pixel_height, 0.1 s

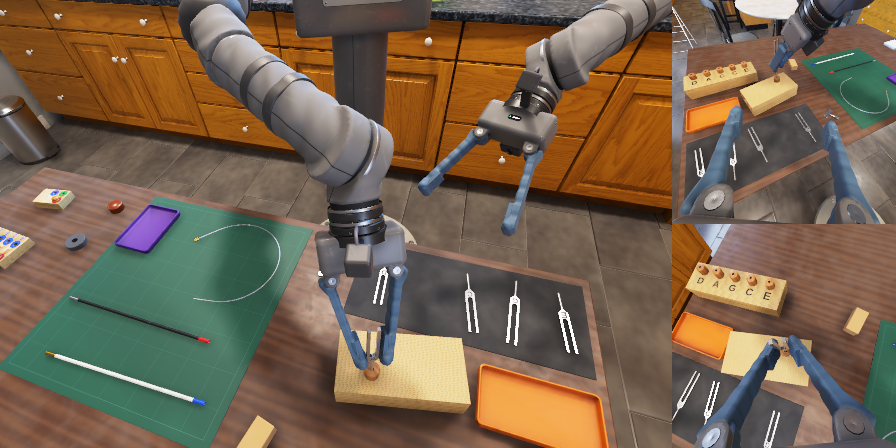R 22 440 175, 8 82 -56, -99 -1 -17, 14. L 172 382 372, -58 54 -61, -68 10 73, 124. Camera 557, -4 74 67, 100 5 0

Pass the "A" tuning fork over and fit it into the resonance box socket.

R371352113500500500486 L463204175
